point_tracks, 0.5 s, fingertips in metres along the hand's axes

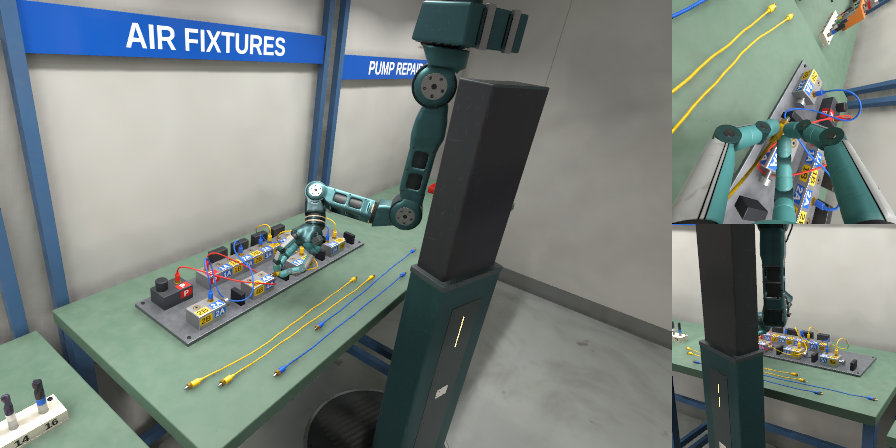R -158 125 1155, -66 72 -19, -75 -62 24, 8, tips 0 -15 152, 7 4 150, -11 6 151. Base. Camera 730, 12 -90 -41
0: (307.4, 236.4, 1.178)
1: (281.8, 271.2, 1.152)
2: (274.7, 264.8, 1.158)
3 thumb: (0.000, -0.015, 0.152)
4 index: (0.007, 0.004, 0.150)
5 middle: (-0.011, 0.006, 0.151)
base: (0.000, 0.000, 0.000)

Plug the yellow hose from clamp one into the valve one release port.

0: (305.9, 214.6, 1.194)
1: (280.2, 245.4, 1.217)
2: (277.6, 240.7, 1.229)
3 thumb: (0.000, -0.007, 0.149)
4 index: (0.003, 0.002, 0.148)
5 middle: (-0.002, 0.001, 0.147)
